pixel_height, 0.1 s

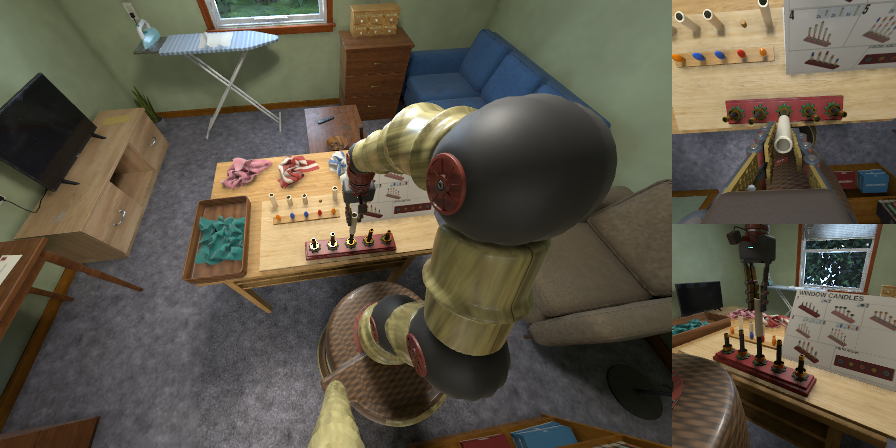R 66 672 436, -1 100 0, 99 1 12, 23. Camera 925, 0 85 52, 100 0 0

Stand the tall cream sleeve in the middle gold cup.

R352224206501500500490
